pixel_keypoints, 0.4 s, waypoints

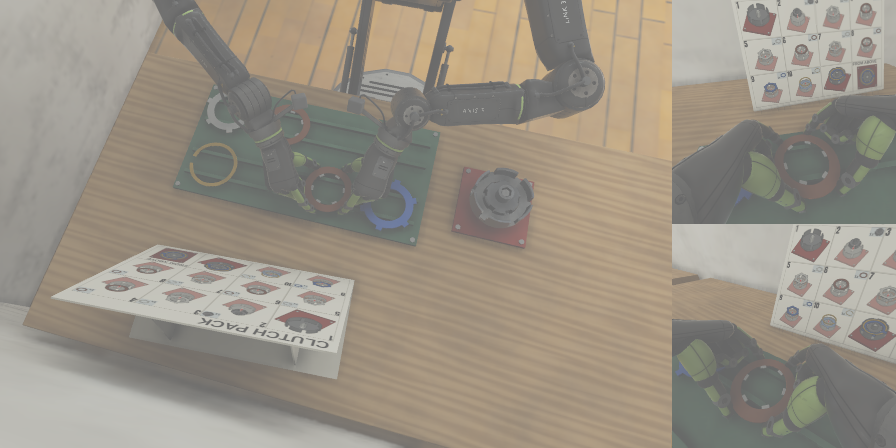R -47 -75 930, 56 30 77, -8 95 -32, 58, tips 14 -4 125, 14 94 126, 6 43 70, -10 40 62, -21 39 56. L 16 -70 927, -50 23 83, 9 -95 31, 57, tips 14 4 125, 14 -92 126, 6 -44 69, -10 -40 61, -21 -39 56. Base. Camera 881, -3 -30 -95

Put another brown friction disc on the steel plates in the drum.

R446394440487410444483453449t501505501i500496501m500500498r500501498l500500499 L552402434517413439515455443t502497501i501502501m500500498r500499498l500499498 B500500500
